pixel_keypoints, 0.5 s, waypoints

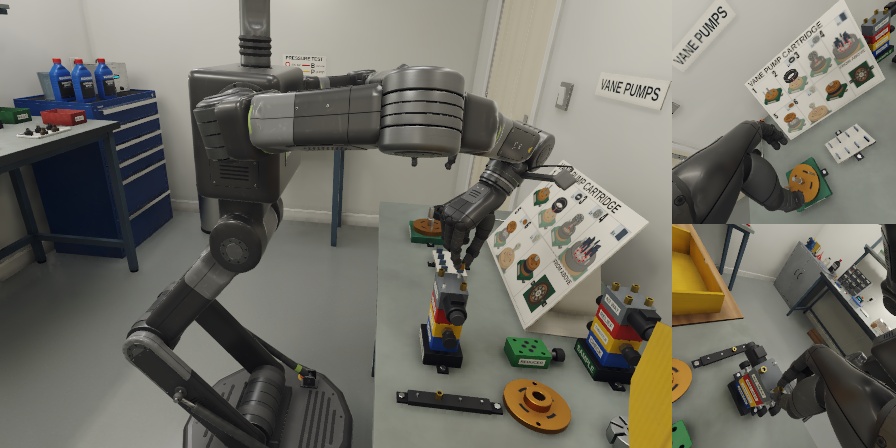R 223 65 707, -4 91 41, -91 13 -39, 0, tips 15 37 124, 16 56 125, 7 45 63, -10 42 56, -22 41 51. L 254 -163 1064, -3 91 41, -99 -8 8, 72, tips 15 -3 125, 23 -90 126, 6 -91 126, -10 -40 66, -22 -39 59. Base. Camera 530, 4 -91 -41

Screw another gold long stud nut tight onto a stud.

R636460499629553501618556498t503513496i502487495m500500500r499501499l501499501 L600339499575406500613409499t500501500i500500500m500500500r500500500l500500500 B500500500
